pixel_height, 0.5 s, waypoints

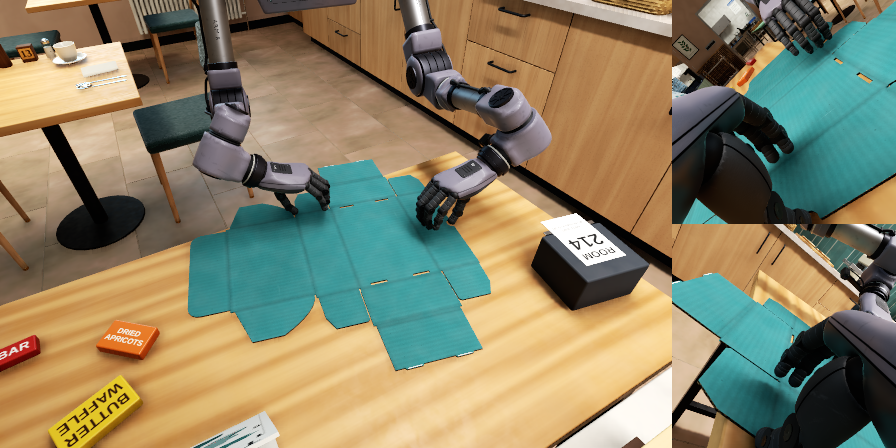R -85 543 696, 28 96 8, 93 -29 24, 48, tips 15 16 124, 23 79 125, 5 79 125, -14 79 122, -35 80 109. L 185 542 636, -24 96 -14, 93 26 24, 51, tips 12 -13 124, 23 -79 126, 5 -80 125, -14 -79 122, -35 -80 109. Base. Camera 567, -3 66 75, 100 4 0

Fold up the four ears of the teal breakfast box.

R288211022500500500505t497495500i500500500m500501500r500500500l500500500 L412196022508503505497t504497500i500500500m500500500r500500500l500500500
